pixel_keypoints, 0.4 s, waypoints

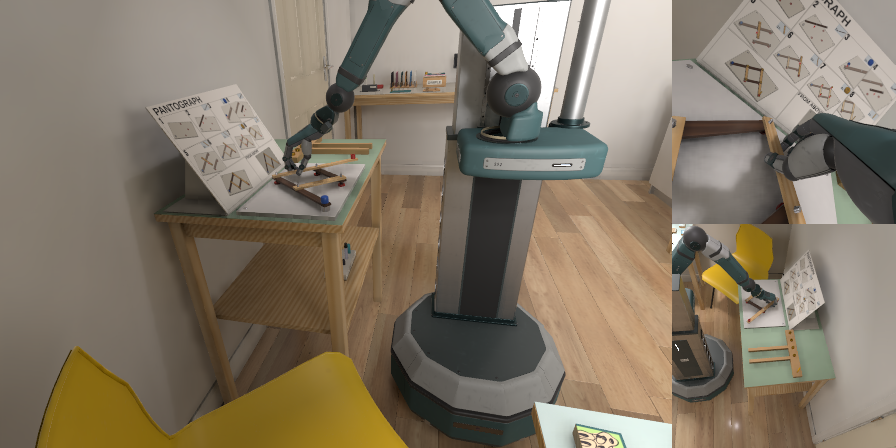R -104 -158 1061, -1 90 44, -95 -15 28, 9, tips 32 46 122, 20 78 125, 4 61 123. Base. Camera 1174, -7 -89 -46

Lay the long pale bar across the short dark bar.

R463357500471420498456418503t500487503i500508500m500504499 B500500500
